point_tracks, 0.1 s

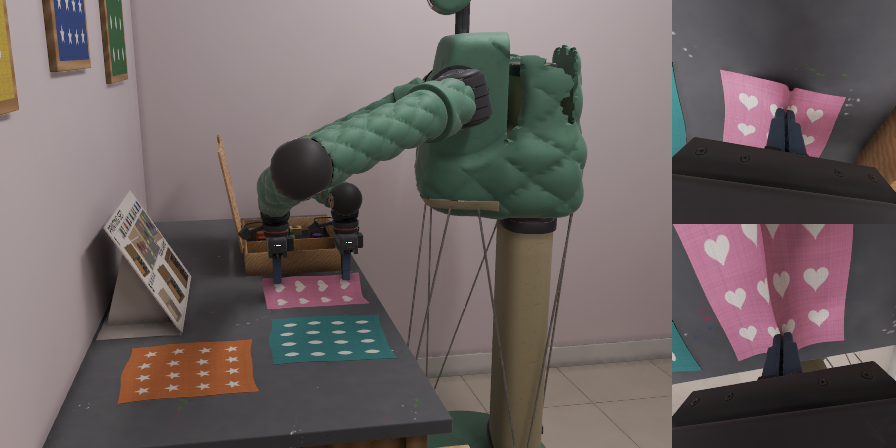R 26 137 1852, 1 97 25, -16 -24 96, 2. L -156 144 1827, 1 97 25, -15 -24 96, 2. Base. Camera 635, -1 -97 -24
0: (344.5, 230.8, 1.822)
1: (345.4, 275.2, 1.842)
2: (344.0, 272.6, 1.863)
10: (274.9, 233.8, 1.797)
11: (276.0, 276.2, 1.837)
12: (276.6, 278.8, 1.816)
base: (0.000, 0.000, 0.000)

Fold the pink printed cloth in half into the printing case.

0: (343.8, 222.2, 1.819)
1: (344.8, 266.7, 1.839)
2: (343.4, 264.4, 1.858)
10: (274.1, 225.2, 1.794)
11: (275.3, 268.0, 1.833)
12: (275.8, 270.3, 1.814)
